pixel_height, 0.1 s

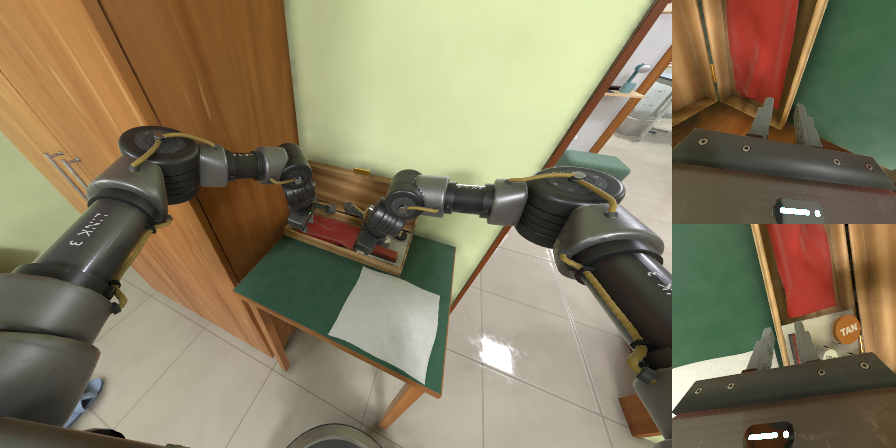R 71 509 490, -22 86 46, 41 -34 85, 29. L -98 509 571, 0 93 38, -40 34 -85, 30. Base. Camera 615, 0 66 75, 100 0 0

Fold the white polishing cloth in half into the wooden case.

R372252108498500501502 L317233107495502496502 B500500500
